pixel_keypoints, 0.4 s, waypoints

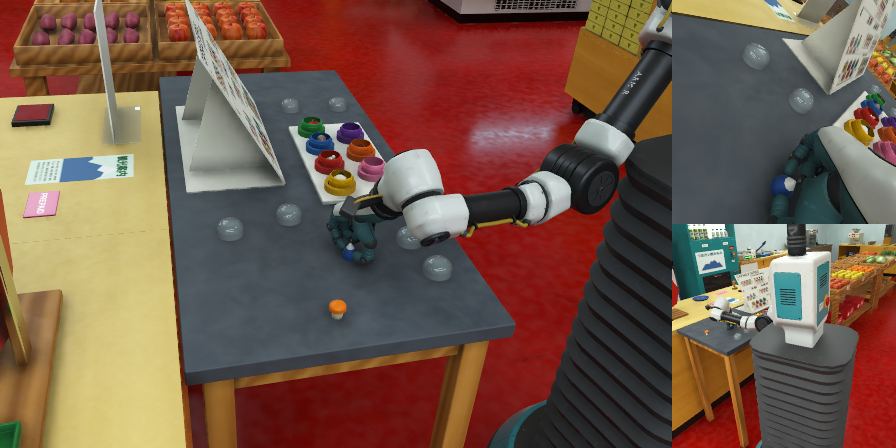R 23 54 1098, -6 84 54, -62 -46 64, 11, tips 17 27 106, 18 64 108, 6 43 74, -10 40 66, -21 39 60. Base. Camera 1463, 5 -84 -55

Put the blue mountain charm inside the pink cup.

R518455500517550503509541497t500504499i500495498m501500497r500500497l500500498 B500500500
